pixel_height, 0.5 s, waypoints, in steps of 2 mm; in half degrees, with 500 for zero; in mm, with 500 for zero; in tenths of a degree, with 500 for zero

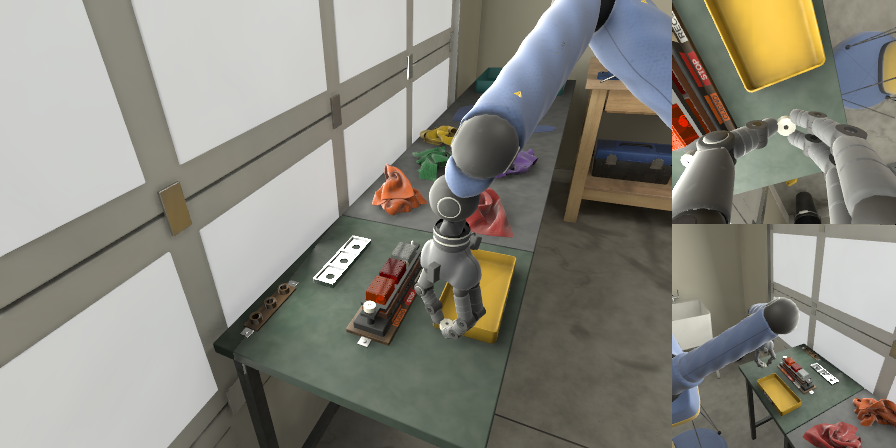R 159 578 589, 0 100 1, 62 1 -78, 13, tips 0 -19 176, 15 17 178, -15 16 178. Base. Camera 1465, -4 51 86, 100 9 0

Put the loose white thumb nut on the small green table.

R457373417499523500487t500510497i500491497m500493498 B500500500
